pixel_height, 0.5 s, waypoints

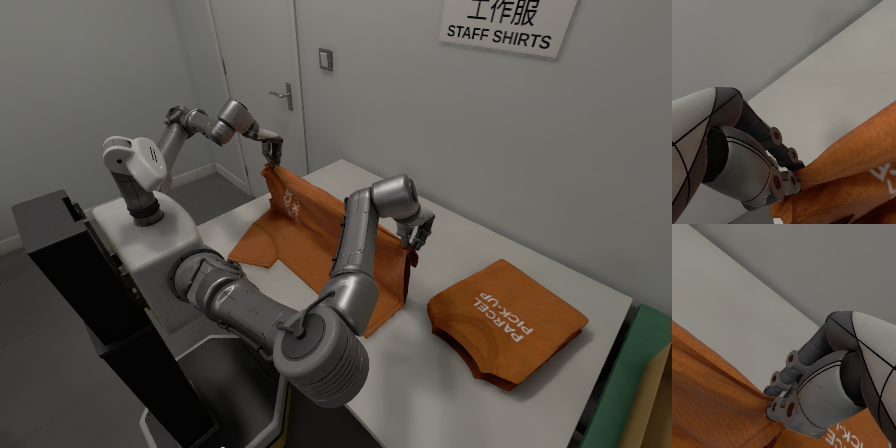R 179 571 629, 0 100 0, 72 0 70, 0, tips 17 39 134, 26 53 135, 5 55 136, -11 51 132. L -233 571 1064, 0 100 0, -72 0 -70, 0, tips 17 -41 135, 27 -54 136, 3 -51 135, -11 -50 131. Base. Camera 792, -1 63 78, 100 2 0

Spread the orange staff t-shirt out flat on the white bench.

R404239242500500500500t506541479i493477488m500485492r500501500 L268159241500500501500t505459478i491524488m502510494r500498500
